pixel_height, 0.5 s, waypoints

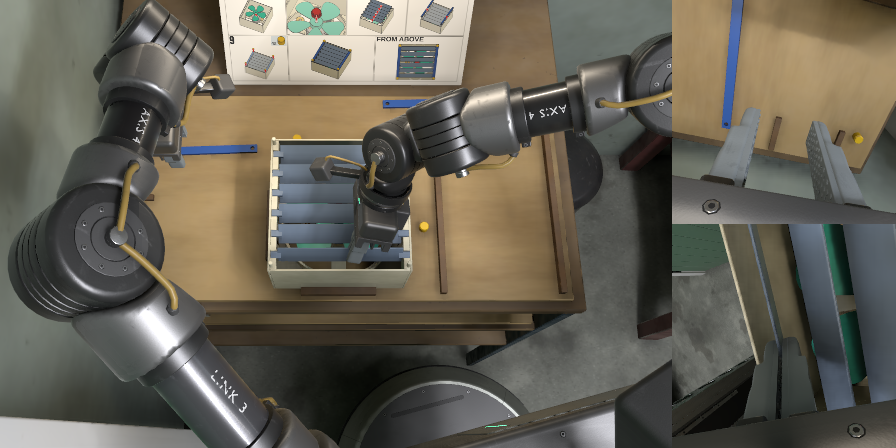R 40 913 258, -24 89 -40, 0 41 91, 1. L -214 848 395, 0 100 0, 1 0 -100, 37. Base. Camera 1045, 1 95 31, 100 -1 0

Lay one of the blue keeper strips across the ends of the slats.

R354252131501500500511 L177145197500500500499 B500500500
